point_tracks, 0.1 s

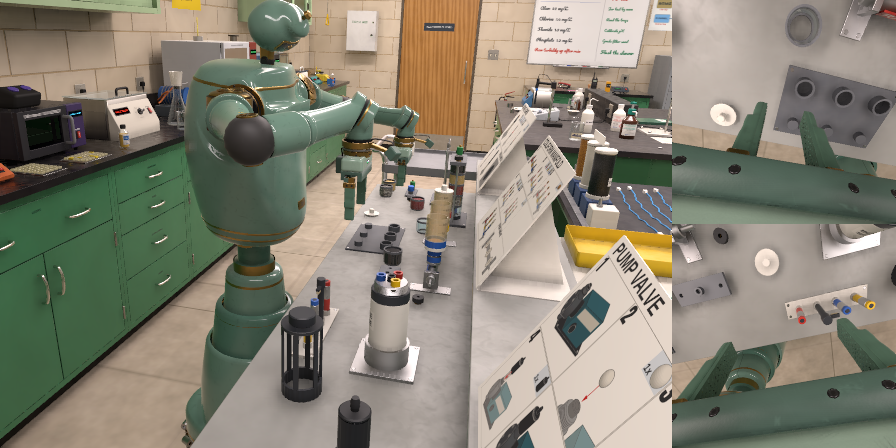R 44 -40 1225, -3 94 34, -25 32 -91, 110. L 225 -149 1855, -3 94 34, -24 32 -92, 37. Base. Camera 645, 3 -94 -33
0: (356.4, 153.3, 1.185)
1: (360.3, 197.4, 1.284)
2: (347.8, 214.2, 1.166)
10: (403.0, 145.1, 1.814)
11: (399.5, 181.8, 1.828)
12: (401.7, 177.6, 1.881)
base: (0.000, 0.000, 0.000)

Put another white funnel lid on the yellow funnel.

0: (356.4, 153.3, 1.185)
1: (360.3, 197.5, 1.284)
2: (347.8, 214.2, 1.166)
10: (393.8, 148.2, 1.860)
11: (390.3, 184.0, 1.874)
12: (392.7, 179.8, 1.928)
